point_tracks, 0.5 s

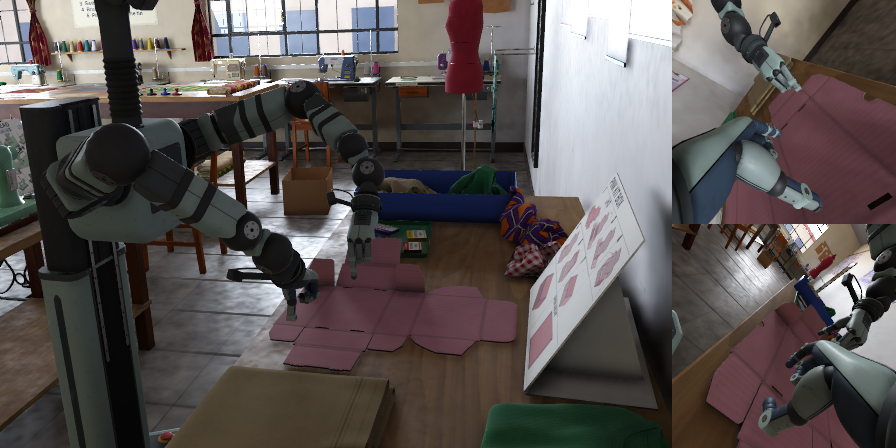R -67 166 1280, 10 91 41, 35 -42 84, 31, tips 13 9 93, 13 69 93, 5 37 62, -9 34 55. L 45 89 1395, 4 96 27, 19 -27 94, 60, tips 13 10 103, 13 -89 104, 5 -36 63, -9 -34 56. Base. Camera 577, -4 -95 -29
0: (292.0, 254.3, 1.231)
1: (294.5, 317.5, 1.258)
2: (305.1, 303.3, 1.301)
3: (0.013, 0.009, 0.093)
4: (0.013, 0.069, 0.093)
5: (0.005, 0.037, 0.062)
6: (-0.009, 0.034, 0.055)
10: (355.1, 209.9, 1.362)
11: (359.8, 259.6, 1.433)
12: (353.7, 272.5, 1.357)
13: (0.013, 0.010, 0.103)
14: (0.013, -0.089, 0.104)
15: (0.005, -0.036, 0.063)
16: (-0.009, -0.034, 0.056)
base: (0.000, 0.000, 0.000)

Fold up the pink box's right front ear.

0: (271.6, 261.7, 1.207)
1: (278.2, 321.6, 1.247)
2: (284.7, 312.6, 1.272)
3: (0.014, 0.026, 0.088)
4: (0.015, 0.053, 0.087)
5: (0.005, 0.036, 0.059)
6: (-0.008, 0.034, 0.052)
10: (355.1, 225.2, 1.369)
11: (360.0, 273.6, 1.440)
12: (354.0, 287.4, 1.365)
